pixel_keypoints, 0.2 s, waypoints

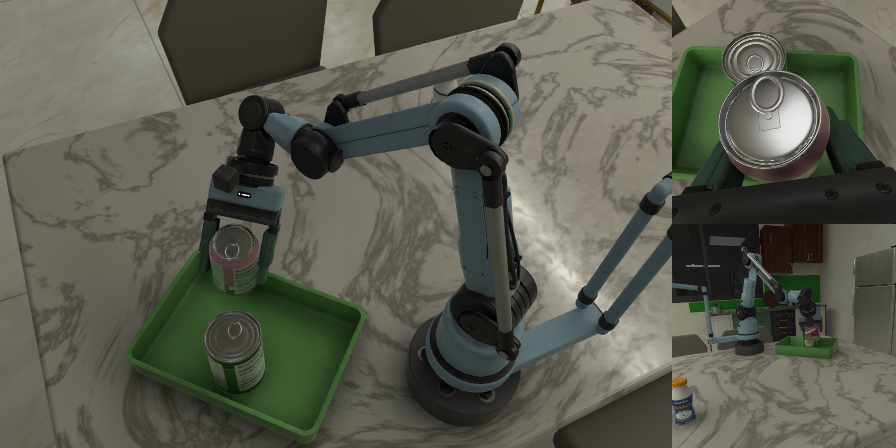R -141 62 841, -20 97 16, -98 -20 0, 69. Camera 829, 4 -61 -79

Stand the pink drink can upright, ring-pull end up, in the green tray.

R414472535423605518369585526
